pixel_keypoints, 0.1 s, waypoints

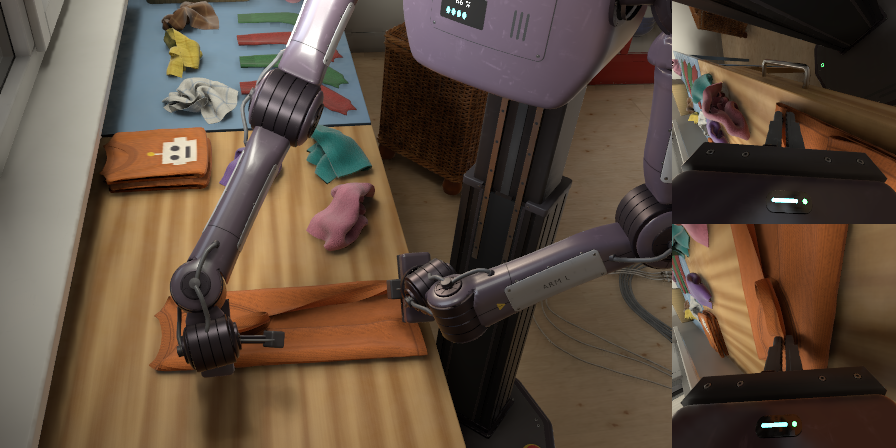R -190 178 1214, -11 9 99, 8 99 -8, 4. L 119 112 1314, -12 9 99, 8 99 -8, 5. Base. Camera 1717, 3 -76 -65

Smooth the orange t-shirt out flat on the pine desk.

R378673501381651501382679500 L582594500567607500566581500 B500500500
